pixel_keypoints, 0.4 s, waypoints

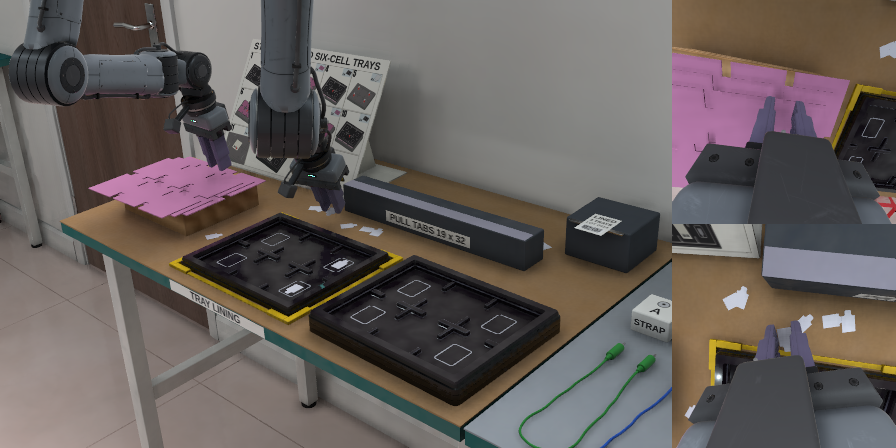R -7 -40 1695, 25 64 73, 89 15 -44, 19. L -242 -130 1798, 21 81 54, 71 26 -66, 24. Base. Camera 732, -7 -90 -42

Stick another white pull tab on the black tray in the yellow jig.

R411423462426493458438499456 L366329500
